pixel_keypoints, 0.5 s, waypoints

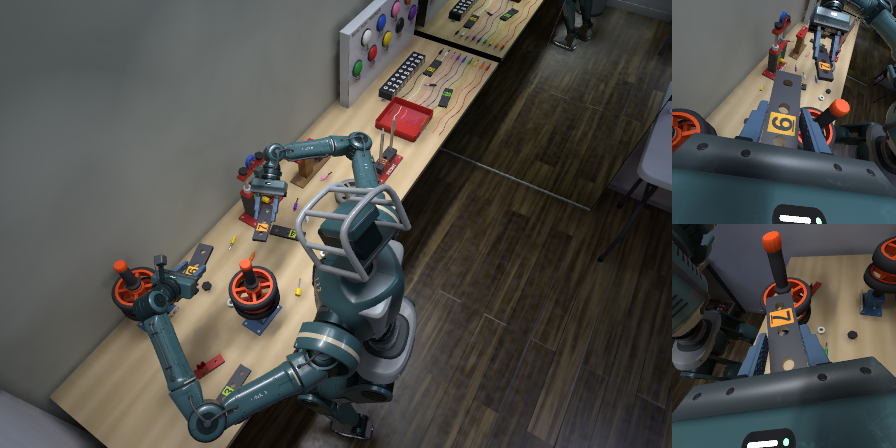R -228 -23 1494, -13 99 -6, -99 -12 10, 44. L -399 122 1298, 21 -35 91, 97 19 -15, 44. Base. Camera 1521, -1 -59 -81

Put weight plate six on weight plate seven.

R434433499437489499421486499 L335594499366566499348560498 B494482496
